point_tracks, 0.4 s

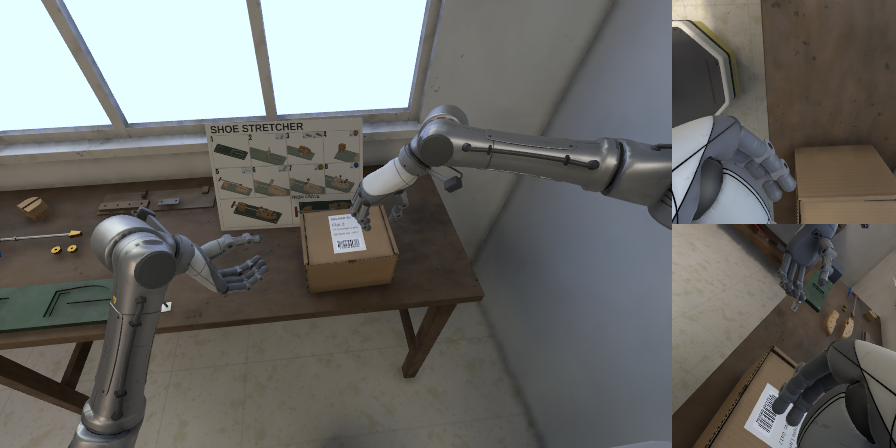R 95 -8 719, 7 60 80, -99 16 -3, 39, tips 14 23 134, 25 79 136, 7 77 135, -11 76 131. L -160 55 659, 76 -29 58, 7 -85 -53, 39, tips 14 -23 134, 24 -78 136, 7 -79 136, -12 -79 131. Base. Head -7 49. Camera 752, 0 -66 -75
0: (381.0, 180.8, 0.623)
1: (392.4, 217.2, 0.720)
2: (365.4, 221.6, 0.718)
3: (0.014, 0.023, 0.134)
4: (0.025, 0.079, 0.136)
5: (0.007, 0.077, 0.135)
6: (-0.011, 0.076, 0.131)
10: (193.6, 273.6, 0.589)
11: (253.7, 238.3, 0.643)
12: (255.3, 262.1, 0.674)
13: (0.014, -0.023, 0.134)
14: (0.024, -0.078, 0.136)
15: (0.007, -0.079, 0.136)
16: (-0.012, -0.079, 0.131)
base: (0.000, 0.000, 0.000)
head: (-0.118, 0.850)

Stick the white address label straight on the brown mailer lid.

0: (423.0, 167.7, 0.607)
1: (429.1, 207.1, 0.703)
2: (401.4, 211.6, 0.701)
5: (0.007, 0.078, 0.135)
6: (-0.011, 0.079, 0.131)
10: (194.2, 273.4, 0.590)
11: (254.1, 238.1, 0.644)
12: (255.7, 262.0, 0.675)
